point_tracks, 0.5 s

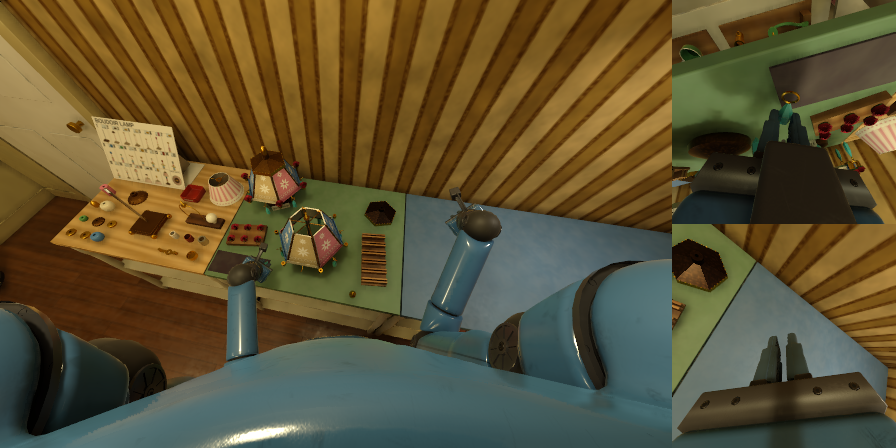R 402 -23 737, 28 -13 95, 75 -59 -30, 13. L -283 162 889, -1 3 100, -83 -56 0, 17. Base. Camera 884, 0 -54 -84
0: (467.3, 220.0, 0.623)
1: (452.4, 218.9, 0.742)
2: (461.6, 212.9, 0.732)
10: (253.1, 269.2, 0.769)
11: (259.9, 261.2, 0.889)
12: (267.6, 266.4, 0.889)
base: (0.000, 0.000, 0.000)

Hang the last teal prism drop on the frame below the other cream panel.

0: (467.3, 220.0, 0.623)
1: (452.4, 218.8, 0.742)
2: (461.6, 212.9, 0.732)
10: (262.8, 278.0, 0.764)
11: (267.6, 264.3, 0.881)
12: (270.7, 271.6, 0.885)
